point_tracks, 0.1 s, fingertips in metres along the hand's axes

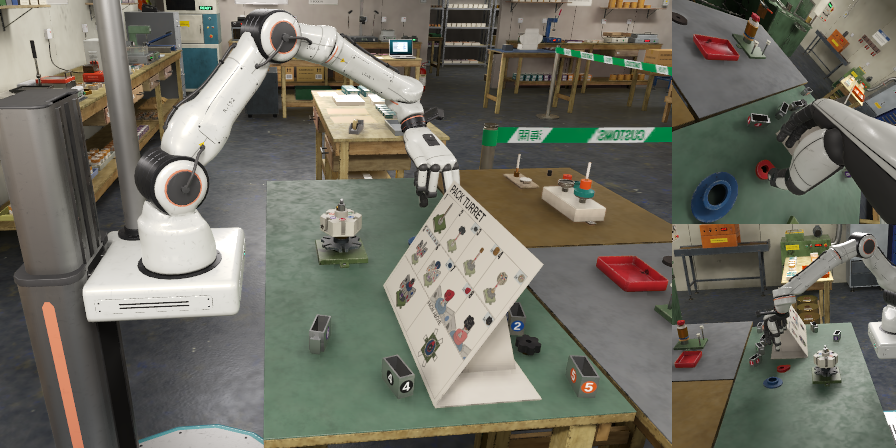R 248 -49 1375, -4 93 37, 50 33 -80, 53, tips 21 29 177, 34 104 178, 9 104 178, -14 57 94, -30 55 84. Base. Camera 1489, 1 -92 -38
0: (437.7, 157.6, 1.331)
1: (423.6, 199.3, 1.404)
2: (442.2, 208.2, 1.346)
3 thumb: (0.021, 0.029, 0.177)
4 index: (0.034, 0.104, 0.178)
5 middle: (0.009, 0.104, 0.178)
6 ring: (-0.014, 0.057, 0.094)
7 little: (-0.030, 0.055, 0.084)
base: (0.000, 0.000, 0.000)

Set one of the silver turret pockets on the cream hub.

0: (456.5, 164.3, 1.311)
1: (439.7, 207.0, 1.380)
2: (464.1, 214.7, 1.331)
7 little: (-0.031, 0.056, 0.083)
